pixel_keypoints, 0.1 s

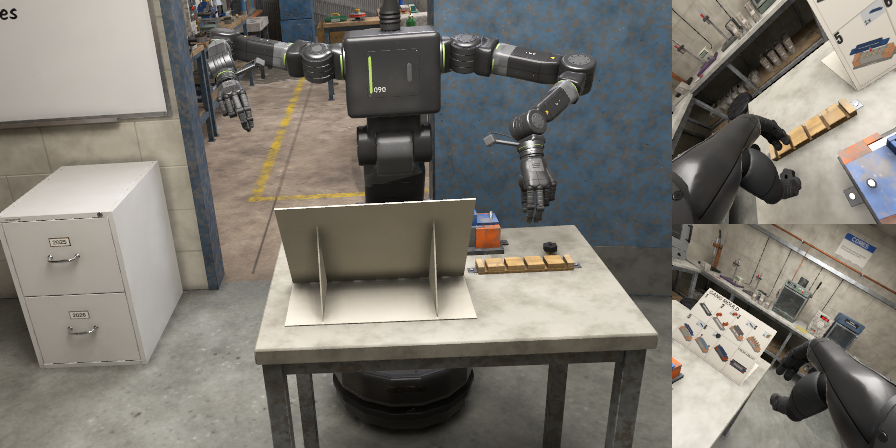R -232 -261 1677, 31 95 0, 10 -3 -99, 27, tips 14 26 125, 23 68 126, 6 67 125, -10 40 66, -21 39 59. L 486 -28 1607, 6 91 40, -2 -40 92, 49, tips 15 -15 124, 24 -79 125, 6 -78 125, -10 -40 66, -21 -39 60. Base. Camera 765, -7 -91 -40

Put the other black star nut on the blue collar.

R397286500412353502411348498t500500500i500500499m499500500r500500499l500500500 L704427503694486504708503500t499500501i500500501m500500500r500499500l501500500 B500500500
